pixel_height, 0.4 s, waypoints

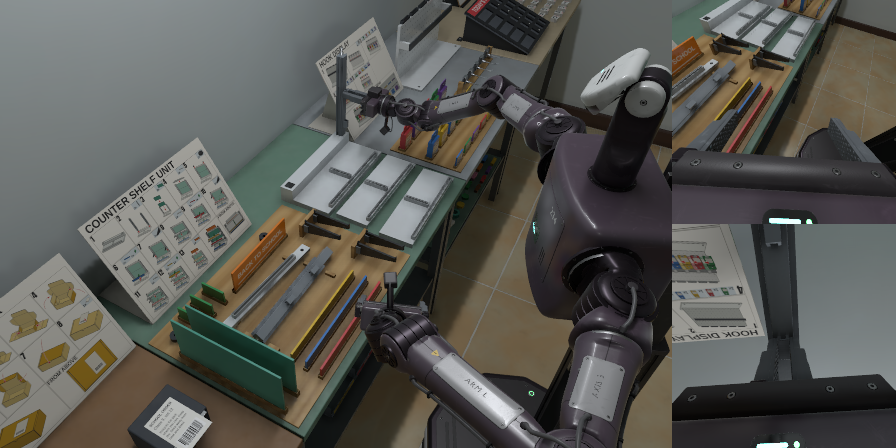R 36 926 1583, -87 -2 49, -49 0 -87, 13. L 114 906 712, 13 58 80, 99 -1 -15, 110. Base. Camera 1137, 0 69 72, 100 0 0

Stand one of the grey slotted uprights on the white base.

R347093211500500500520 L391303231
